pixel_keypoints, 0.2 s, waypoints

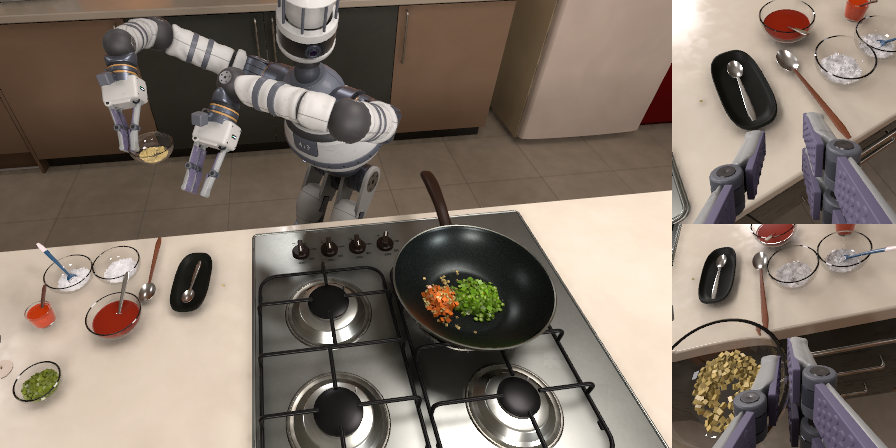R -460 -179 1023, 14 99 -5, -98 14 11, 4. L -290 -80 965, -31 95 -4, -92 -28 28, 26. Camera 729, 0 -73 -69

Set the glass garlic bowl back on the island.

R289302500299379500291380499 L389336517358405521373415516
